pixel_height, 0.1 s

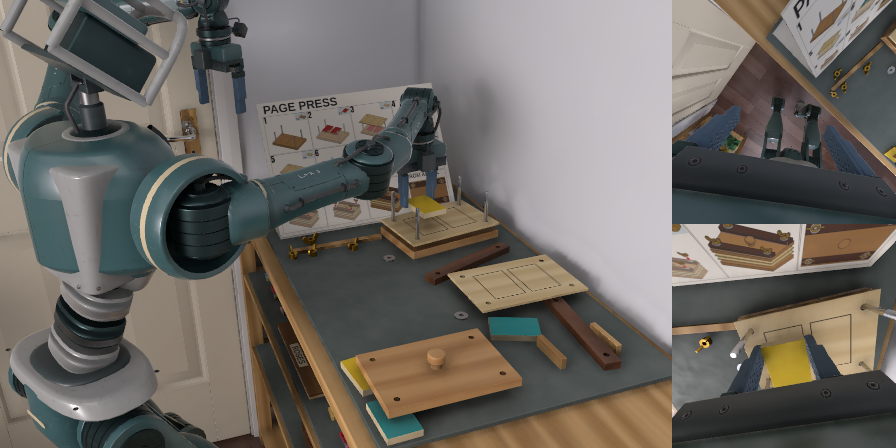R 148 614 1407, -1 100 0, 90 0 43, 53. L -251 398 1444, 0 100 0, 73 0 -69, 110. Base. Camera 708, -2 43 90, 100 4 0

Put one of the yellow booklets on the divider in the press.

R416199091500500500496 L221101310 B500500500
